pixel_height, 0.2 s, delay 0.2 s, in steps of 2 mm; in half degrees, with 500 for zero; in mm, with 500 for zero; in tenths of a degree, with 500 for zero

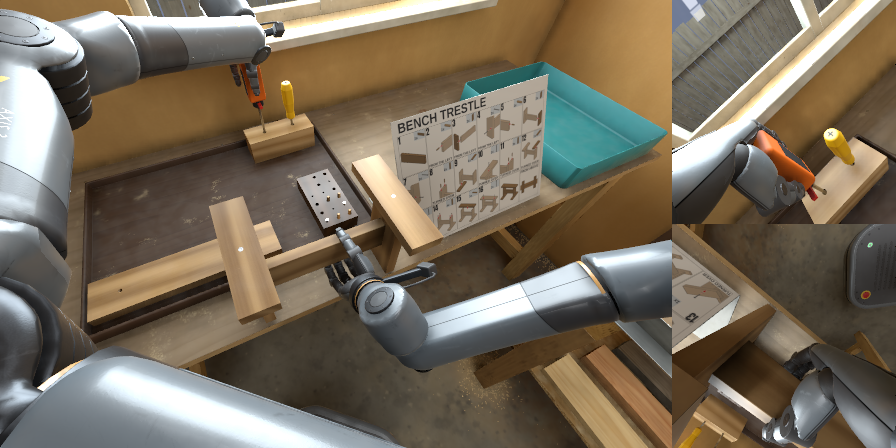R 11 519 327, -42 3 91, 1 100 -2, 63, tips 17 7 124, 27 86 125, 6 87 125, -16 87 121. L -209 405 732, -1 100 0, 28 0 -96, 35, tips 24 -21 123, 26 -73 125, 6 -71 125, -14 -67 121. Base. Camera 1465, 0 80 60, 100 0 0

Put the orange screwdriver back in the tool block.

R341248471499500500485t505550487i501475497m497484497r496494500 L254097512500500500486t504457481i498527492m500515494r500500500
